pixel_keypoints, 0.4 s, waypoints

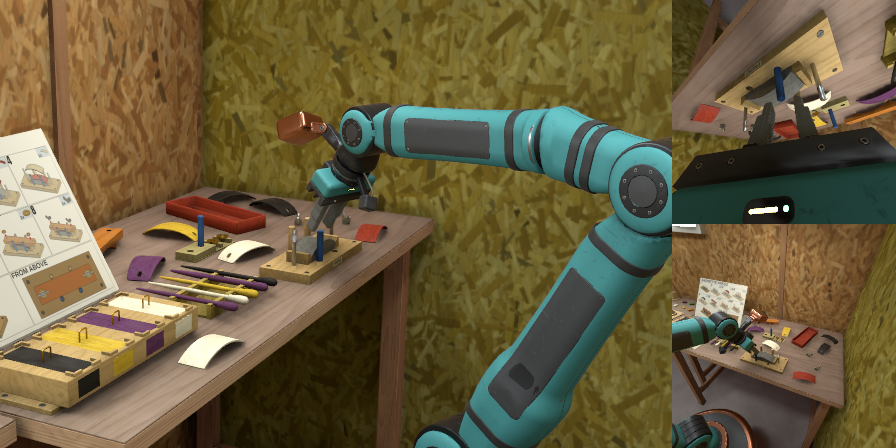R -27 -4 1851, -38 69 62, -75 16 -64, 28. Camera 590, 3 -96 -27

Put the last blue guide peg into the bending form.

R468394513451464511432470509
